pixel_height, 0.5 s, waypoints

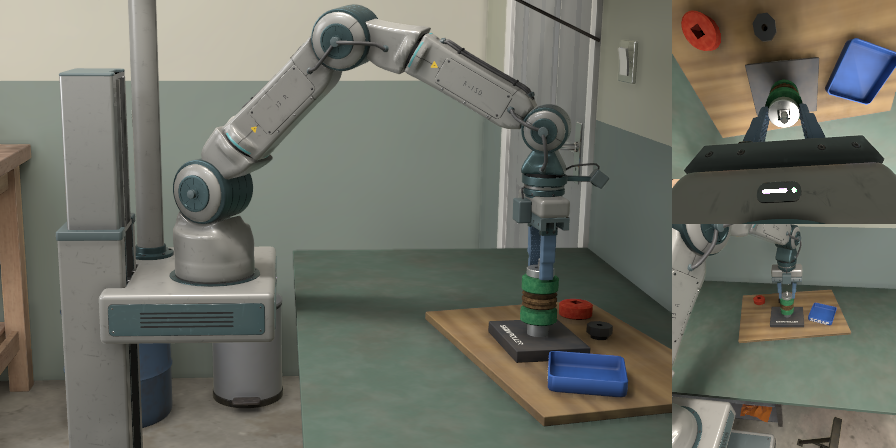R 328 404 1512, 1 100 0, 14 0 -99, 43. Base. Camera 549, 0 22 98, 100 0 0

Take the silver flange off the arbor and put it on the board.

R539252169500500500495 B500500500
